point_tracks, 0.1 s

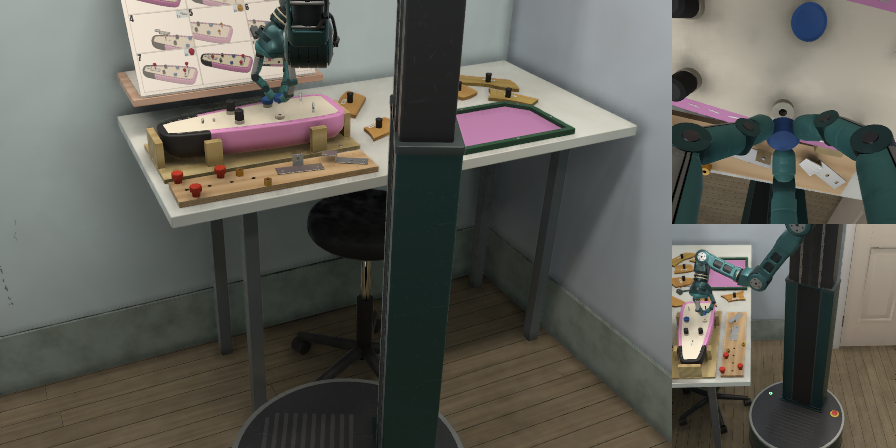R -128 -294 1743, -1 87 49, 99 -6 13, 19, tips 0 -17 151, 14 8 151, -16 9 151. Base. Camera 1549, 1 -87 -49
0: (276.8, 40.3, 1.684)
1: (269.7, 93.2, 1.740)
2: (286.7, 92.5, 1.745)
3: (0.000, -0.017, 0.151)
4: (0.014, 0.008, 0.151)
5: (-0.016, 0.009, 0.151)
base: (0.000, 0.000, 0.000)

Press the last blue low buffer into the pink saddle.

0: (276.3, 40.6, 1.683)
1: (269.2, 93.4, 1.739)
2: (286.8, 92.6, 1.745)
3: (0.000, 0.010, 0.133)
4: (-0.020, -0.012, 0.121)
5: (0.019, -0.011, 0.122)
